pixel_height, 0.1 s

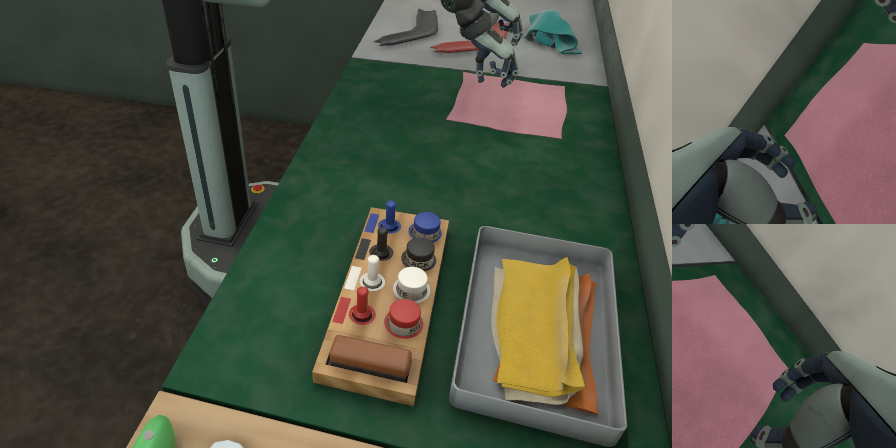R 337 581 1137, 0 100 0, 96 0 -29, 36, tips 13 15 104, 20 64 105, 5 64 105, -8 34 55. L 391 581 1318, 1 100 0, -96 1 27, 36, tips 12 -15 104, 20 -63 105, 5 -63 106, -8 -34 55. Base. Camera 681, 0 66 75, 100 1 0

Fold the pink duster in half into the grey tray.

R499087083500502500499t500500500i500500500m500500500r500500500 L507050084500501500501t500500500i500500500m500500500r500500500 B500500500
